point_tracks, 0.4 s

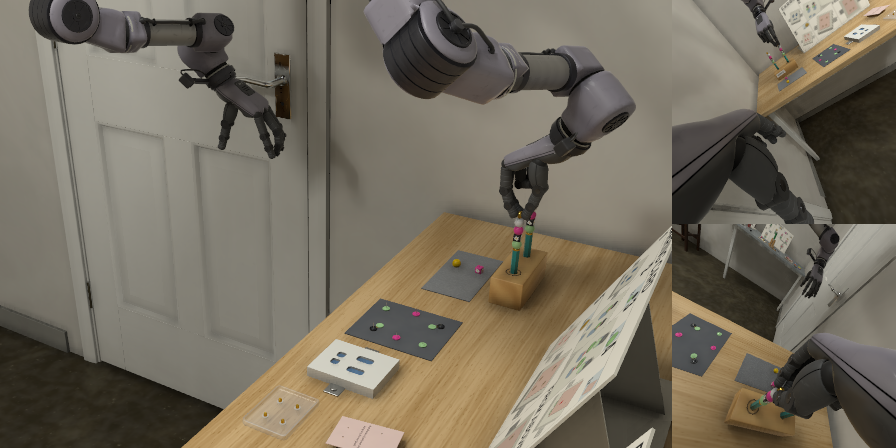R 300 -22 1309, -1 91 42, -73 -29 62, 3, tips 15 38 124, 21 56 125, 5 55 125, -11 40 62, -27 38 56. L -181 -156 1656, -1 91 42, -94 -15 31, 96, tips 15 12 123, 26 -105 124, 5 -106 125, -16 -106 122, -40 -102 103. Base. Camera 699, 1 -91 -42
0: (527.8, 139.2, 1.259)
1: (526.2, 211.7, 1.302)
2: (514.0, 207.7, 1.316)
3: (0.015, 0.038, 0.124)
4: (0.021, 0.056, 0.125)
5: (0.005, 0.055, 0.125)
6: (-0.011, 0.040, 0.062)
7: (-0.027, 0.038, 0.056)
10: (244.4, 89.6, 1.606)
11: (221.6, 143.4, 1.674)
12: (272.7, 150.2, 1.638)
13: (0.015, 0.012, 0.123)
14: (0.026, -0.105, 0.124)
15: (0.005, -0.106, 0.125)
16: (-0.016, -0.106, 0.122)
17: (-0.040, -0.102, 0.103)
base: (0.000, 0.000, 0.000)

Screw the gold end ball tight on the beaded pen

0: (526.8, 138.8, 1.261)
1: (519.8, 211.7, 1.302)
2: (518.0, 206.8, 1.320)
3: (0.016, 0.045, 0.122)
4: (0.021, 0.053, 0.124)
5: (0.005, 0.051, 0.124)
6: (-0.011, 0.041, 0.059)
7: (-0.027, 0.039, 0.053)
10: (244.2, 89.6, 1.606)
11: (221.4, 143.3, 1.674)
12: (272.5, 150.2, 1.638)
